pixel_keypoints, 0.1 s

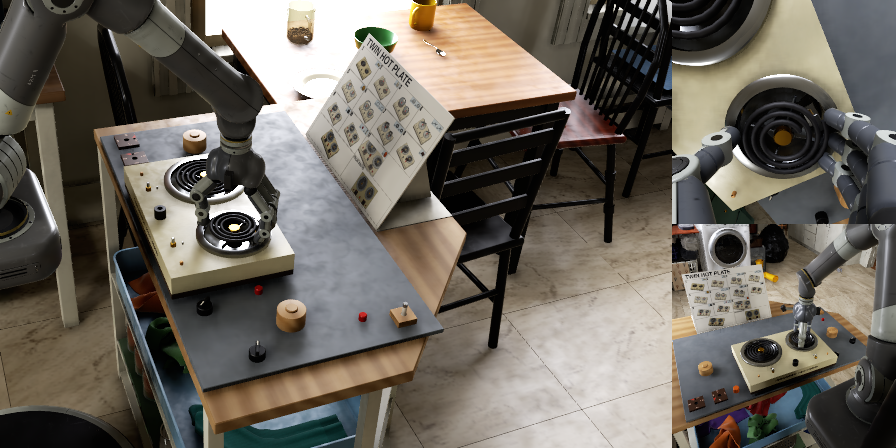R -202 -5 1806, -8 80 59, 99 15 -7, 104, tips 0 -64 176, 30 54 178, 0 63 178, -30 56 178. Base. Camera 2050, 8 -80 -59

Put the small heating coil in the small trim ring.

R399420500368488500430501500t500499500i500502500m500502500r500502500
